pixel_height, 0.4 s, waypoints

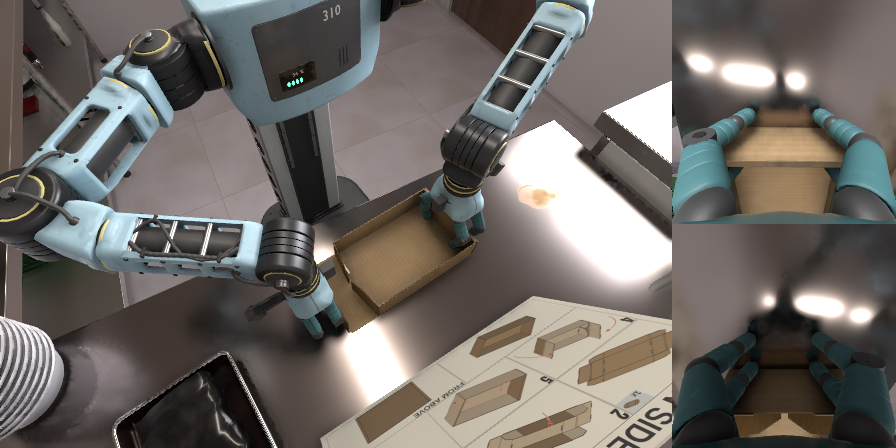R -80 600 188, 3 100 1, -53 1 85, 58, tips 18 -37 131, 19 37 131, -19 38 131, -19 -38 131. L 172 600 344, 3 100 2, 53 0 -85, 59, tips 19 37 131, 19 -38 131, -19 -38 131, -19 38 131. Base. Camera 617, -6 86 50, 100 7 0

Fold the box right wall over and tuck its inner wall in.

R324295037520500468500t500500500i500500500m500500500r500500500 L445227001502500497501t500501500i500499500m500501502r500501502 B500500500
